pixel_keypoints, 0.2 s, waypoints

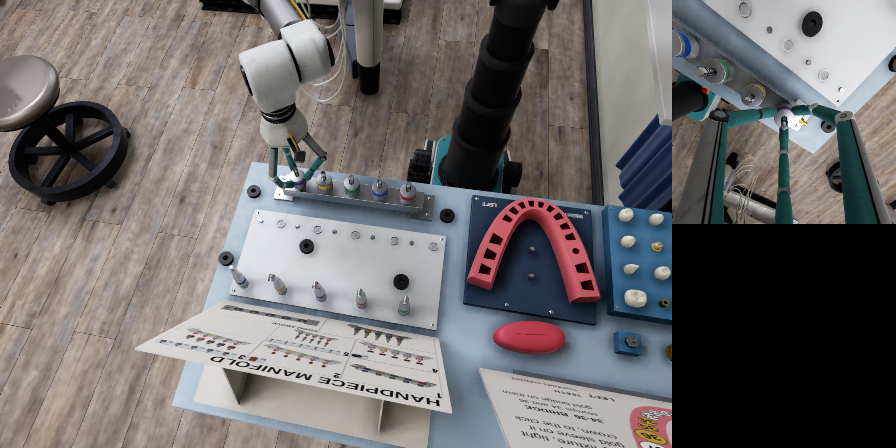R -80 -100 968, 8 45 89, -99 -5 12, 25, tips 0 -18 199, 17 9 199, -17 10 199. Base. Camera 868, -8 -45 -89

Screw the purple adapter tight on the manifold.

R451376499465434497455421502t500513496i479491493m517489494 B500500500
